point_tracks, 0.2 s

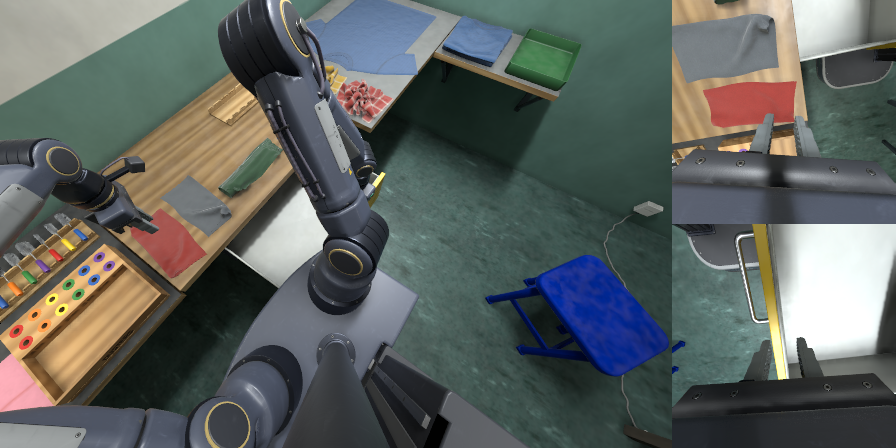R 55 -72 768, -2 39 92, -82 -54 21, 32. L -449 -1 549, 0 41 91, 64 70 -31, 26. Base. Head -55 66. Camera 1534, 0 -41 -91
0: (355.0, 181.6, 0.658)
1: (357.9, 205.4, 0.763)
2: (345.0, 197.5, 0.774)
10: (100.9, 196.8, 0.439)
11: (151.3, 229.2, 0.541)
12: (143.9, 215.9, 0.556)
base: (0.000, 0.000, 0.000)
head: (-0.960, 1.151)

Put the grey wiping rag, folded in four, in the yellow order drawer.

0: (345.9, 172.4, 0.653)
1: (350.6, 198.2, 0.757)
2: (337.8, 190.3, 0.769)
10: (100.9, 196.9, 0.439)
11: (151.3, 229.3, 0.542)
12: (143.9, 216.0, 0.556)
head: (-0.957, 1.152)
